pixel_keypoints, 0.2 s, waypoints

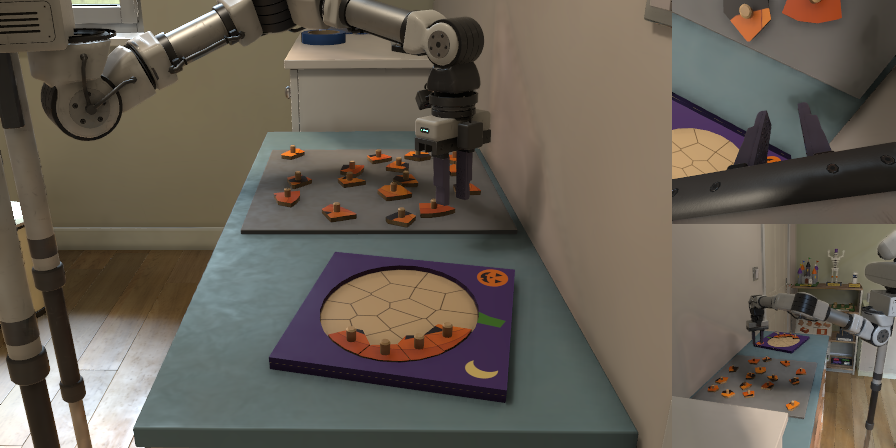R 177 -46 1063, 5 94 33, 81 -23 54, 32. Base. Camera 1229, -1 -92 -38

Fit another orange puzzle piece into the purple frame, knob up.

R615323550605441546626430549 B500500500
